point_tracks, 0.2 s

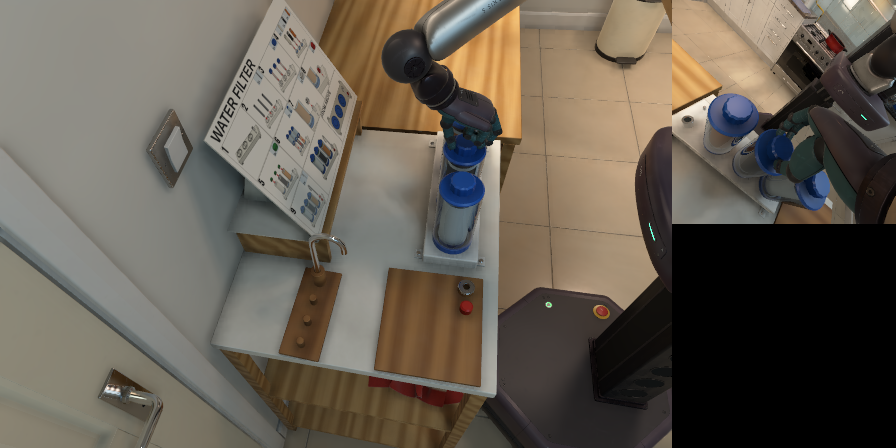R 242 -155 873, 11 55 83, 99 -6 -9, 34, tips 10 22 124, 26 70 126, 7 72 125, -10 43 56, -22 42 51. Base. Camera 868, -9 -57 -82
0: (473.6, 88.5, 0.774)
1: (450.1, 140.6, 0.876)
2: (479.7, 138.4, 0.871)
3: (0.010, 0.022, 0.124)
4: (0.026, 0.070, 0.126)
5: (0.007, 0.072, 0.125)
6: (-0.010, 0.043, 0.056)
7: (-0.022, 0.042, 0.051)
base: (0.000, 0.000, 0.000)

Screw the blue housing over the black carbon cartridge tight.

0: (473.5, 88.7, 0.775)
1: (448.9, 141.4, 0.876)
2: (480.5, 138.7, 0.871)
3: (0.010, 0.019, 0.124)
4: (0.026, 0.073, 0.126)
5: (0.008, 0.075, 0.125)
7: (-0.021, 0.042, 0.050)
